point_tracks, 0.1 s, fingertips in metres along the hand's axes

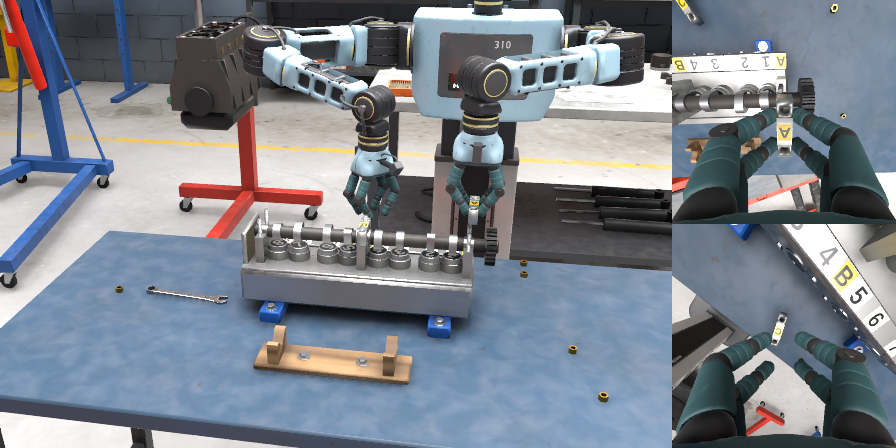R 74 -31 1488, 0 91 41, -83 23 -50, 23, tips 19 -20 131, 19 19 131, -19 19 131, -19 -19 131. L 242 -35 1261, 1 91 41, 97 9 -21, 10, tips 19 14 131, 19 -13 131, -19 -12 131, -19 14 131. Base. Camera 1516, -1 -91 -41
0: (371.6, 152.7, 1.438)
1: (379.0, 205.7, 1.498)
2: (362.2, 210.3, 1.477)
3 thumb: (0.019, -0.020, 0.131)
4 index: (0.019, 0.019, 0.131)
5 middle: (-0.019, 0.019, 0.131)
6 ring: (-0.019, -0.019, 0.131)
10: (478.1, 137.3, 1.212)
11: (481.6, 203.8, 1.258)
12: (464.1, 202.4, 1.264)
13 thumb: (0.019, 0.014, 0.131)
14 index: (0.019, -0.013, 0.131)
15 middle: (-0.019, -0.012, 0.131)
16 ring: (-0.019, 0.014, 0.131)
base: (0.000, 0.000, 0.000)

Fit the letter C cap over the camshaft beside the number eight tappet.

0: (371.9, 168.1, 1.466)
1: (380.5, 220.4, 1.522)
2: (361.5, 223.1, 1.510)
10: (475.3, 136.6, 1.211)
11: (476.3, 203.0, 1.258)
12: (464.7, 202.3, 1.262)
13 thumb: (0.019, 0.001, 0.125)
14 index: (0.019, 0.008, 0.121)
15 middle: (-0.019, 0.007, 0.121)
16 ring: (-0.019, -0.005, 0.122)
